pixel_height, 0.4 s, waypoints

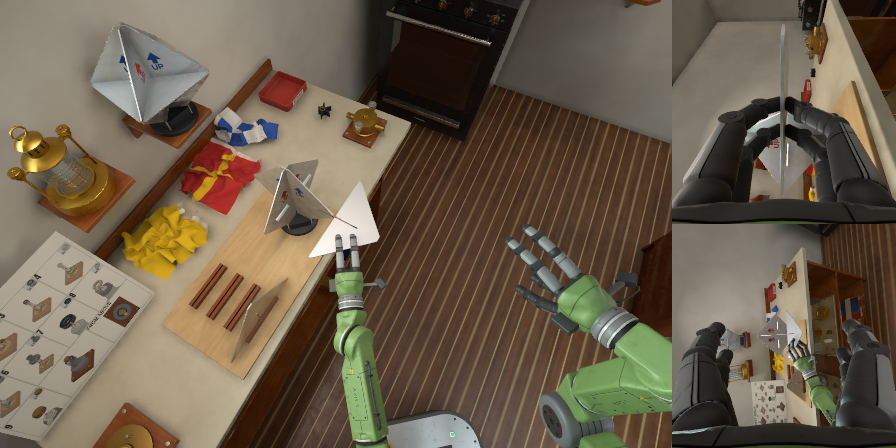R 314 646 242, -43 44 79, 38 88 -28, 126, tips 18 -74 147, 18 74 147, -18 74 147, -18 -74 147. L -10 887 402, -6 -6 100, -3 100 6, 0, tips 19 5 145, 18 -7 145, -18 -6 147, -18 6 146. Base. Camera 1028, -3 89 45, 100 4 0

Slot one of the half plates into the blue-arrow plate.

R525262382 L319226142500500500500t500471480i500540467m500544465r500459468 B500500500
